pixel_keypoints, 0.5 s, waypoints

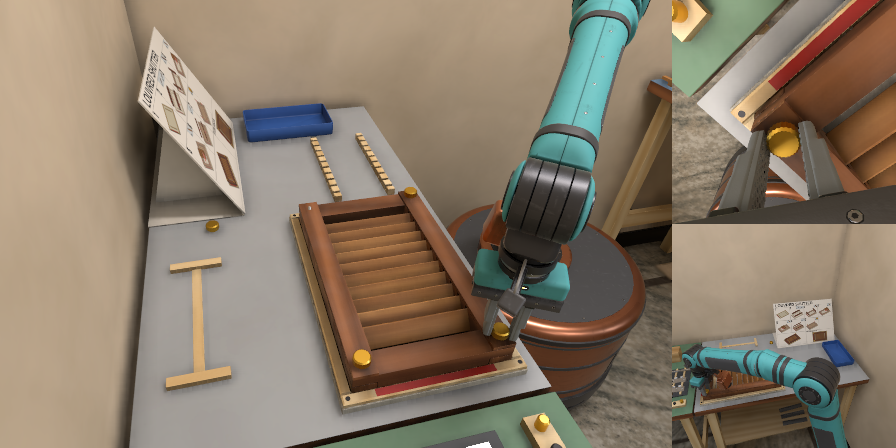R 236 148 687, -2 78 62, -97 -18 19, 25. Camera 607, 2 -78 -62

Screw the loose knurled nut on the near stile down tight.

R685563500685661497642647502
